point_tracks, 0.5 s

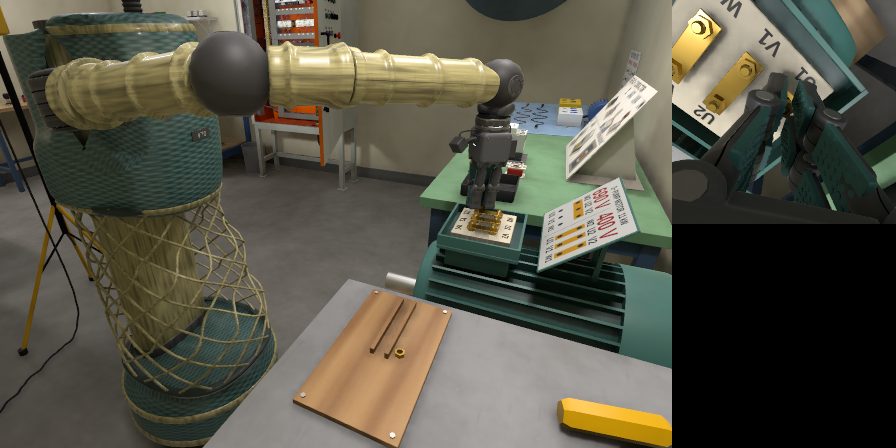R 307 -52 815, 3 90 44, 0 -44 90, 8. Base. Camera 420, -3 -90 -44
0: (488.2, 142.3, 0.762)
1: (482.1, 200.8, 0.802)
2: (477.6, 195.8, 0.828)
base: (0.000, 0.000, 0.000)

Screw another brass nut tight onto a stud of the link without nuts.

0: (487.9, 144.7, 0.764)
1: (480.1, 202.2, 0.808)
2: (478.7, 198.5, 0.826)
